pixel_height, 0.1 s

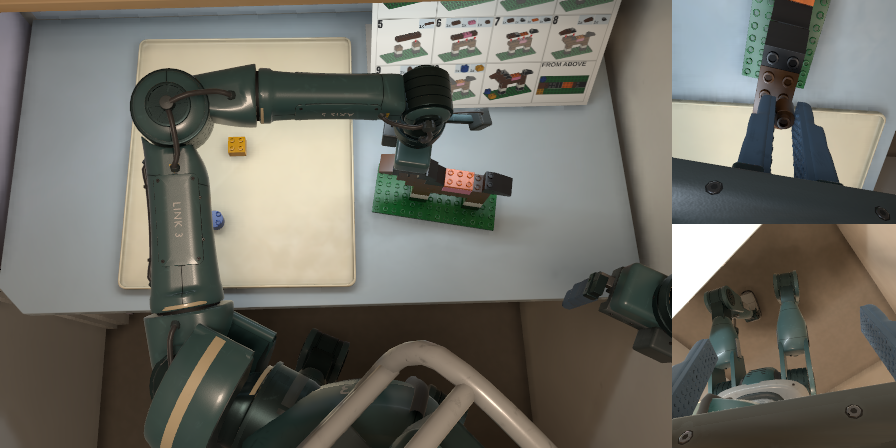R 318 652 69, 0 100 0, 89 0 -45, 110. L 111 851 343, 1 100 1, -15 1 -99, 14. Base. Camera 1028, 0 96 27, 100 0 0

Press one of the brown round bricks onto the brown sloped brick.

R623322376 L406159176500500500486 B500500500
